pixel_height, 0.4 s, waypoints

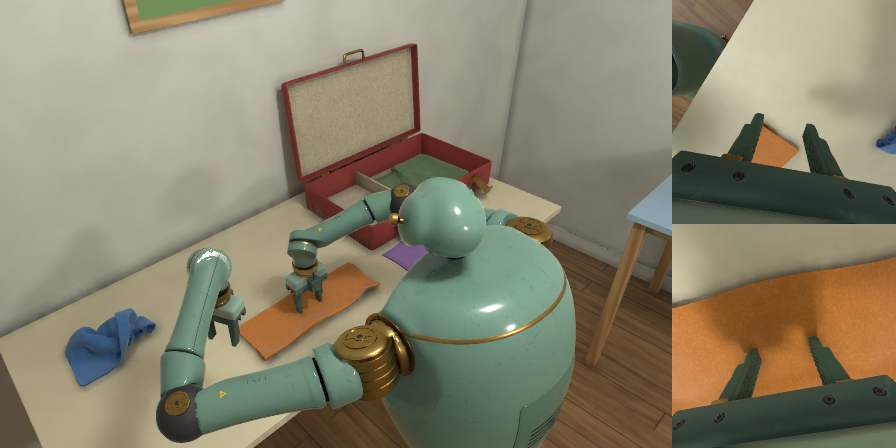R -118 1014 1058, 1 100 0, 75 -1 66, 60. L -290 856 794, -3 100 3, -94 -4 35, 50. Base. Camera 1037, -2 57 82, 100 4 0

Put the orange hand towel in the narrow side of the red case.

R308303017
